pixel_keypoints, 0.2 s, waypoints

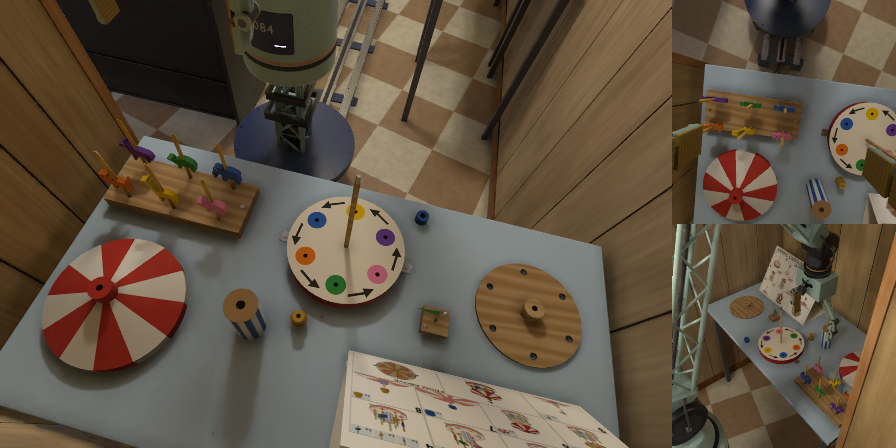R -211 -253 505, -5 48 87, 97 25 -8, 176. Camera 733, 5 -48 -88

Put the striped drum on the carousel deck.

R305100500278193499404235501
